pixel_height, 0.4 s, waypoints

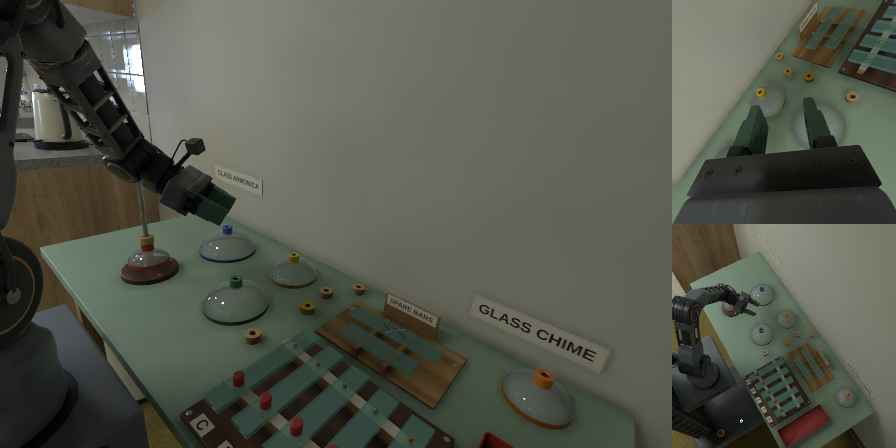R -209 239 645, 88 48 6, 0 11 -99, 46. Camera 439, 3 36 93, 100 -8 0

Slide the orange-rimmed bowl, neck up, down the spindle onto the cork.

R288221203500505498500
